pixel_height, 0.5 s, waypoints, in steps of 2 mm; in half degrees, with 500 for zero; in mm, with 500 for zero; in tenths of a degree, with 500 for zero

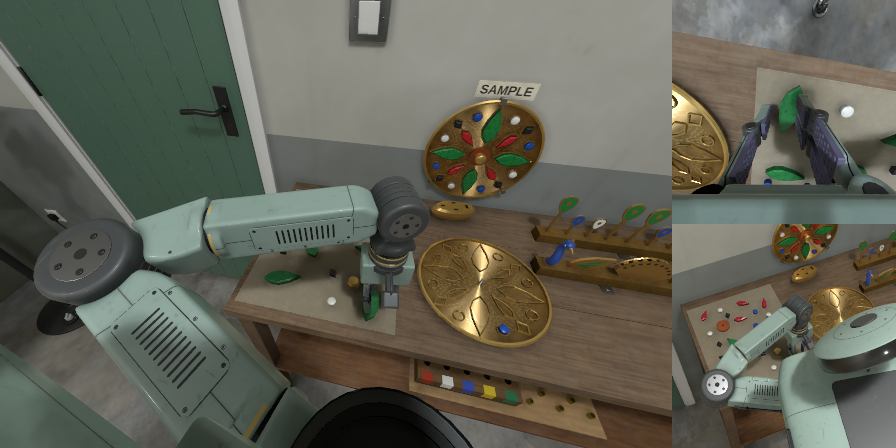R 86 474 265, 1 100 0, -100 1 6, 31. Base. Camera 1307, 0 70 72, 100 0 0

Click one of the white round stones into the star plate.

R331292413500497501500 B500500500
